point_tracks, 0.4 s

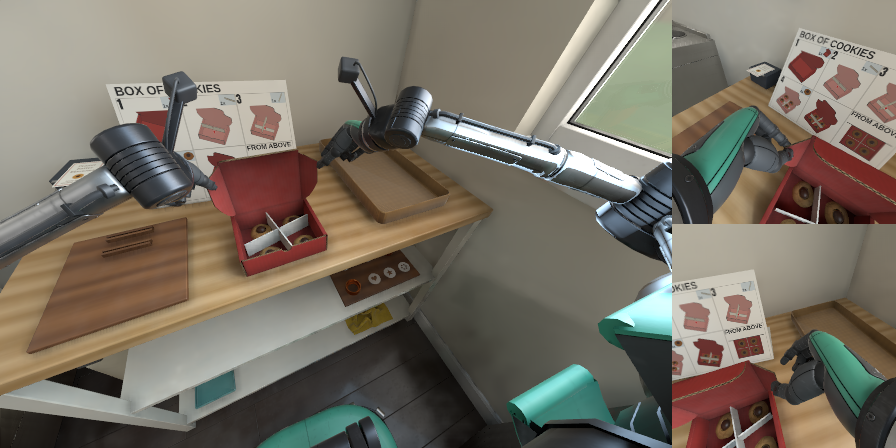R -27 -148 498, -69 42 58, 16 -69 70, 18, tips 15 24 125, 15 69 126, 7 44 74, -10 40 66, -21 39 60. L -249 -75 431, 17 9 98, 96 22 -19, 0, tips 15 -39 124, 17 -51 125, 7 -45 63, -10 -43 56, -22 -42 51. Base. Camera 430, 5 -71 -71
0: (364.6, 119.2, 0.429)
1: (321.3, 160.9, 0.485)
2: (324.7, 152.6, 0.512)
3: (0.015, 0.024, 0.125)
4: (0.015, 0.069, 0.126)
5: (0.007, 0.044, 0.074)
6: (-0.010, 0.040, 0.066)
7: (-0.021, 0.039, 0.060)
10: (142.4, 161.8, 0.313)
11: (210.0, 185.1, 0.429)
12: (201.2, 183.2, 0.433)
13: (0.015, -0.039, 0.124)
14: (0.017, -0.051, 0.125)
15: (0.007, -0.045, 0.063)
16: (-0.010, -0.043, 0.056)
17: (-0.022, -0.042, 0.051)
base: (0.000, 0.000, 0.000)

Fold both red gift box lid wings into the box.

0: (352.4, 126.2, 0.436)
1: (311.4, 165.6, 0.496)
2: (316.1, 157.5, 0.522)
4: (0.015, 0.070, 0.126)
5: (0.006, 0.044, 0.074)
10: (142.2, 161.8, 0.314)
11: (209.9, 185.1, 0.429)
12: (201.1, 183.2, 0.433)
13: (0.019, -0.060, 0.115)
14: (0.021, -0.029, 0.114)
17: (-0.021, -0.042, 0.051)
